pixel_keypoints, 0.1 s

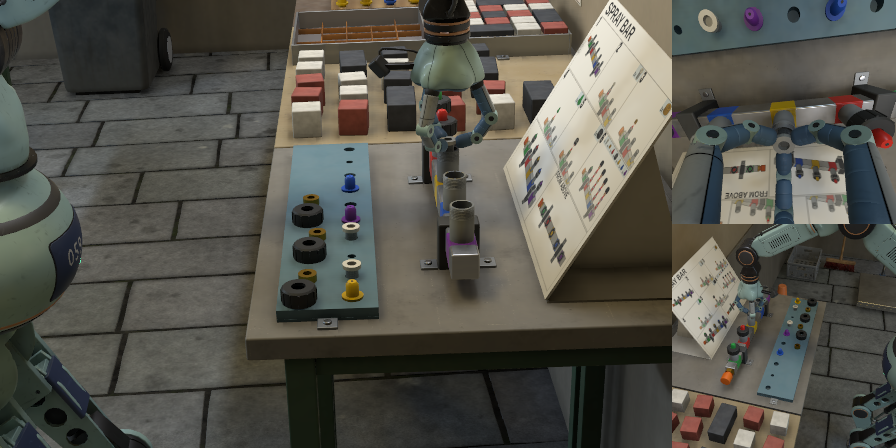R 152 -104 1515, 5 91 41, 59 -36 72, 18, tips 0 -17 132, 15 8 132, -15 8 132. Base. Camera 647, -4 -91 -41

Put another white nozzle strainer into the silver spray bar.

R609260501606393505614385498t500504498i494497496m507496496 B500500500
